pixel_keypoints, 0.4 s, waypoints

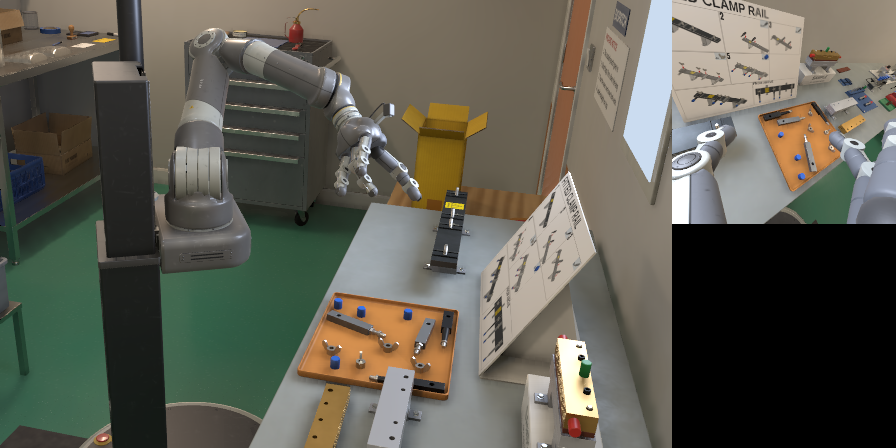R 112 -70 1486, 46 79 -40, -63 -2 -77, 128, tips 0 -78 176, 30 125 157, 0 73 178, -30 125 157. Base. Camera 730, 5 -92 -38

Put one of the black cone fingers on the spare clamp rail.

R537402468580475470540486492t500511500i500500500m500481500r500500500 B500500500
